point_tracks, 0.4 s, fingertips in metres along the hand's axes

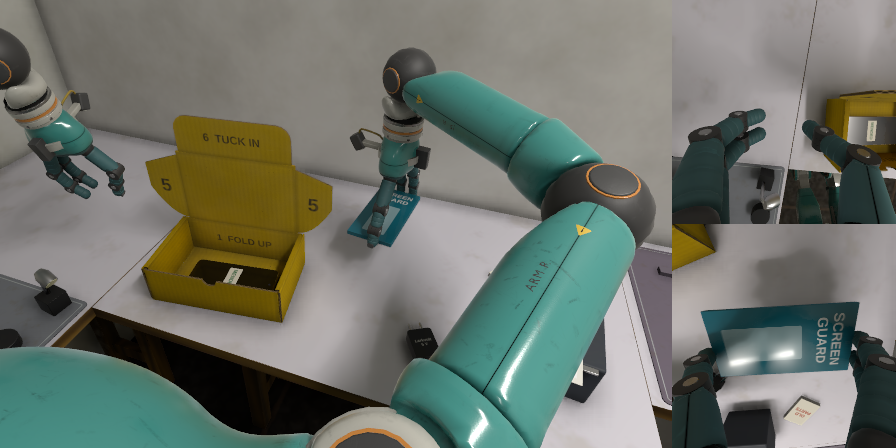R 95 -20 736, -2 78 63, 45 -55 70, 126, tips 0 -83 141, 12 79 144, -12 79 144. L -384 -60 707, 12 59 80, 97 9 -21, 40, tips 0 29 145, 12 -28 147, -12 -28 146. Base. Camera 537, 2 -78 -62
0: (398.7, 149.1, 0.661)
1: (374.1, 236.1, 0.685)
2: (405.2, 190.0, 0.787)
3 thumb: (0.000, -0.083, 0.141)
4 index: (0.012, 0.079, 0.144)
5 middle: (-0.012, 0.079, 0.144)
10: (53.5, 129.8, 0.611)
11: (116.0, 187.4, 0.700)
12: (84.6, 184.7, 0.713)
13 thumb: (0.000, 0.029, 0.145)
14 index: (0.012, -0.028, 0.147)
15 middle: (-0.012, -0.028, 0.146)
base: (0.000, 0.000, 0.000)

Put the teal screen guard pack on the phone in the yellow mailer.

0: (415.5, 161.8, 0.604)
1: (371.7, 248.0, 0.640)
2: (433.7, 210.5, 0.717)
3 thumb: (0.000, -0.072, 0.147)
4 index: (0.012, 0.069, 0.148)
5 middle: (-0.012, 0.069, 0.148)
10: (53.8, 129.8, 0.611)
11: (116.3, 187.4, 0.700)
12: (84.8, 184.7, 0.713)
13 thumb: (0.000, 0.029, 0.146)
14 index: (0.012, -0.029, 0.147)
